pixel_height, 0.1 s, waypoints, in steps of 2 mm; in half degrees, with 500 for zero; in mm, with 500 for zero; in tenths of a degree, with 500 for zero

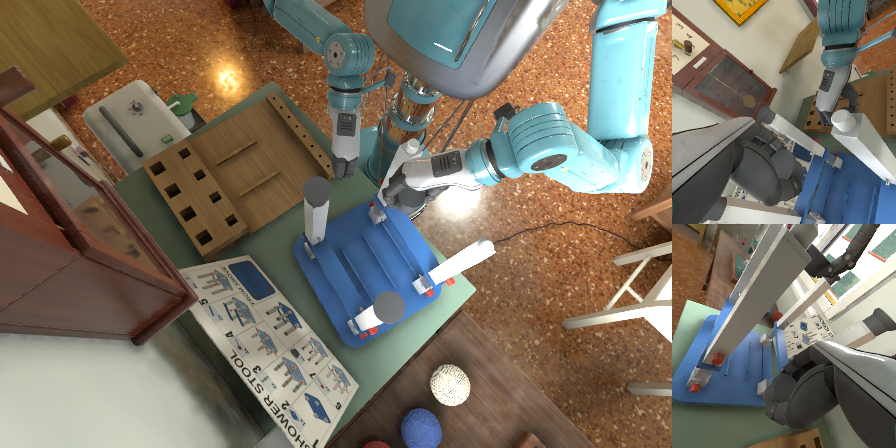R 65 719 377, -4 100 -3, -3 -3 -100, 27, tips 15 25 124, 22 66 125, 4 67 125. L 165 584 246, -8 99 -10, 100 8 2, 28, tips 15 -25 124, 20 -68 125, 4 -68 125. Base. Camera 1732, 7 95 32, 100 -7 0

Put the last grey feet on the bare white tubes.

R341162506500499500485t503528491i499481493m501489496 L408195574500500499485t502476493i499517495m501507498 B503520517
